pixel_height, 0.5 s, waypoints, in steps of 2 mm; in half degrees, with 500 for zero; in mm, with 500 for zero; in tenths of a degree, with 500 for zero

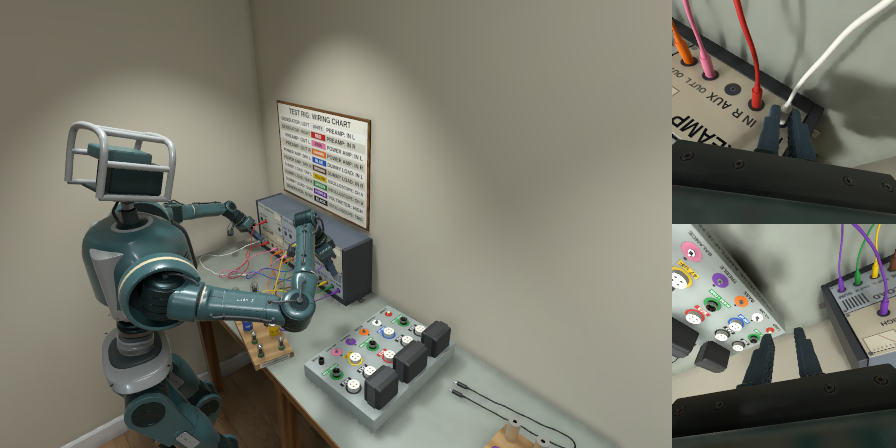R -31 718 1118, 33 93 16, -46 1 89, 25. L -383 915 1708, 61 79 4, -58 41 70, 11. Base. Camera 1779, -1 44 90, 100 2 0

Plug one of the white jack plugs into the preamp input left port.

R330269530500500500500 L261238431500499500489 B500500500
